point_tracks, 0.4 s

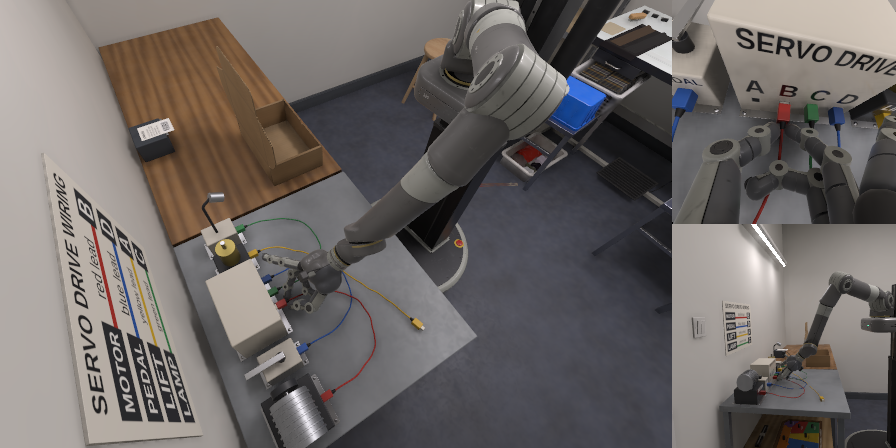R -118 196 849, -67 60 44, -51 -80 32, 5, tips 0 -17 176, 30 125 157, 0 11 178, -30 -25 119. Camera 1669, 1 -54 -84
0: (319.9, 272.4, 0.797)
1: (293.1, 300.3, 0.845)
2: (288.8, 292.2, 0.853)
3: (0.000, -0.017, 0.176)
4: (0.030, 0.125, 0.157)
5: (0.000, 0.011, 0.178)
6: (-0.030, -0.025, 0.119)

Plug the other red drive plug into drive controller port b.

0: (317.9, 273.4, 0.794)
1: (291.0, 301.2, 0.843)
2: (286.9, 293.3, 0.851)
4: (0.030, 0.128, 0.154)
